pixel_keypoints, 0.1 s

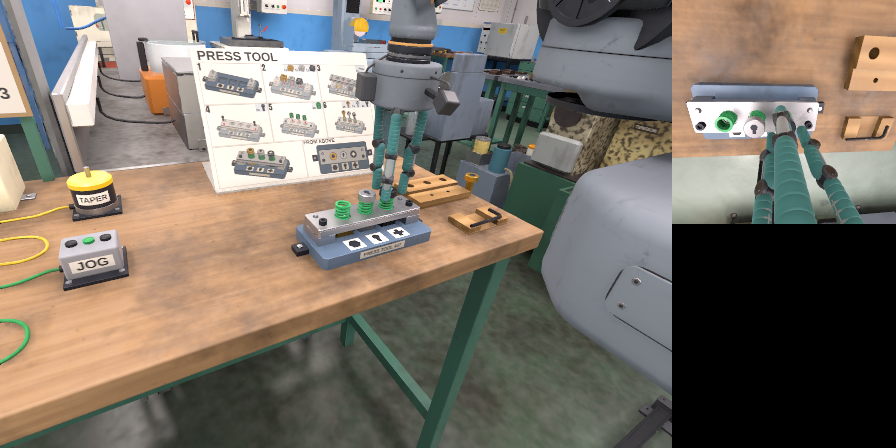R 91 -65 612, -7 86 51, 28 -47 84, 37. Camera 335, 7 -86 -50

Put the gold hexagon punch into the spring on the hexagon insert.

R566323492552439493557421493
